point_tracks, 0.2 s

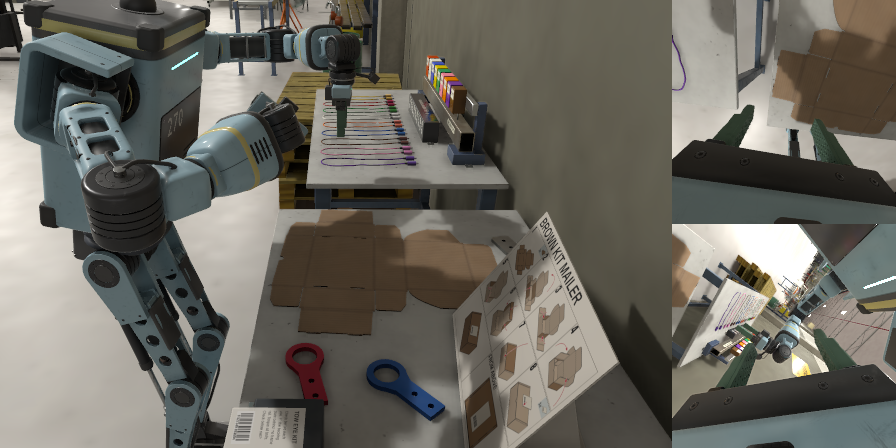R -124 -226 1122, -14 -31 94, -76 -58 -30, 80. L 16 -263 1484, -1 90 44, -7 44 -90, 80. Base. Camera 725, 1 -88 -47
0: (277.0, 121.4, 1.009)
1: (293.7, 128.7, 1.137)
2: (255.3, 97.8, 1.107)
10: (341.5, 82.3, 1.431)
11: (339.8, 132.1, 1.439)
12: (342.1, 121.8, 1.529)
base: (0.000, 0.000, 0.000)

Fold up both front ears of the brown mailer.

0: (273.7, 131.6, 1.014)
1: (293.0, 138.7, 1.141)
2: (269.2, 95.8, 1.107)
10: (339.1, 89.2, 1.431)
11: (337.5, 138.9, 1.438)
12: (339.9, 128.4, 1.528)
